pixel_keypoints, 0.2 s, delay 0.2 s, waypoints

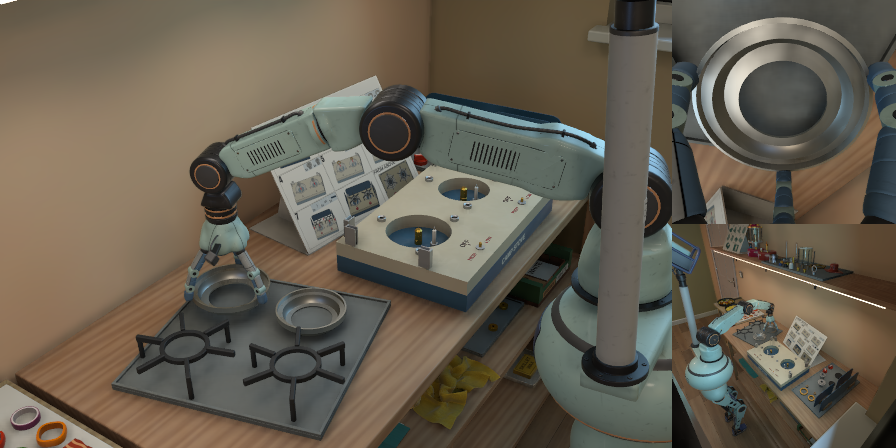R -207 117 1511, 3 87 50, -80 -27 53, 142, tips 0 -83 146, 71 41 146, -71 41 146. Base. Camera 1714, -4 -87 -49

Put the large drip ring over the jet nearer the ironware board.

R407460489444558490385525489t500510503i486492505m516491505 B500500500
